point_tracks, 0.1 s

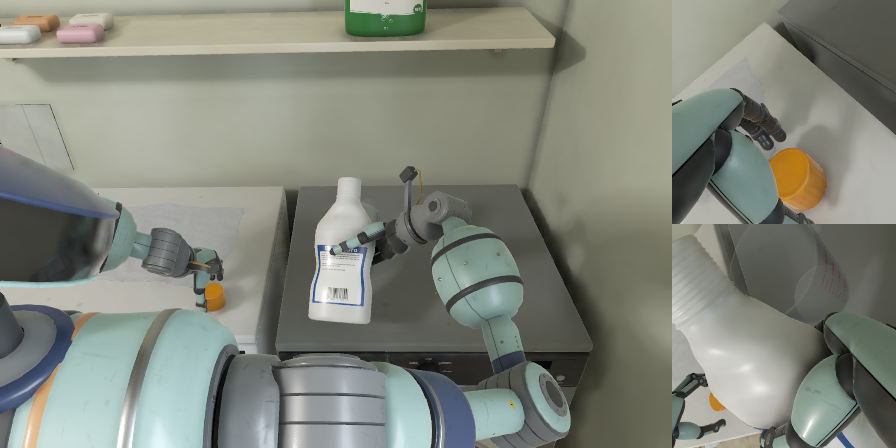R 6 51 968, -94 34 7, 14 20 97, 55, tips 13 14 124, 20 85 125, 4 84 125, -12 83 122. L -257 138 1076, 4 80 60, -11 60 -79, 78, tips 15 -2 124, 21 -95 125, 4 -95 125, -12 -90 122. Camera 775, -3 -81 -59
0: (400.3, 229.1, 0.960)
1: (335.5, 247.8, 0.931)
2: (341.0, 253.8, 1.005)
3: (0.013, 0.014, 0.124)
4: (0.020, 0.085, 0.125)
5: (0.004, 0.084, 0.125)
6: (-0.012, 0.083, 0.122)
10: (197.7, 245.3, 1.004)
11: (201.6, 308.2, 1.037)
12: (215.9, 274.2, 1.115)
13: (0.015, -0.002, 0.124)
14: (0.021, -0.095, 0.125)
15: (0.004, -0.095, 0.125)
16: (-0.012, -0.090, 0.122)

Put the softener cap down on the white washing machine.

0: (400.5, 228.3, 0.962)
1: (336.4, 246.7, 0.939)
2: (340.7, 253.6, 0.996)
3: (0.020, 0.045, 0.117)
4: (0.020, 0.065, 0.123)
5: (0.004, 0.070, 0.122)
6: (-0.012, 0.077, 0.122)
10: (188.8, 234.6, 0.964)
11: (195.3, 296.9, 1.008)
12: (210.2, 263.1, 1.076)
13: (0.015, -0.004, 0.124)
14: (0.021, -0.090, 0.125)
15: (0.004, -0.090, 0.125)
